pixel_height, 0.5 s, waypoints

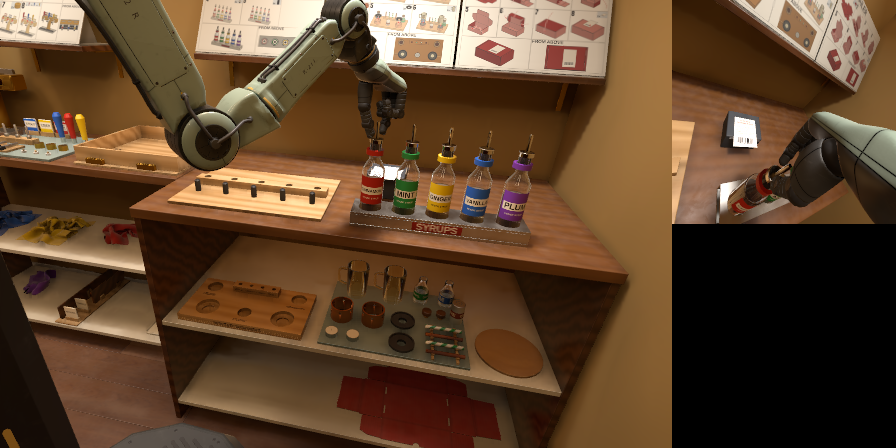R 106 199 906, 4 100 3, 77 -6 64, 9, tips 20 36 148, 21 76 150, 8 53 84, -13 49 76. Base. Camera 439, 2 45 89, 100 -4 0

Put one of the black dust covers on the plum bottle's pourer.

R369115268500500500504t500497500i500503500m499500505r500499503 B500500500
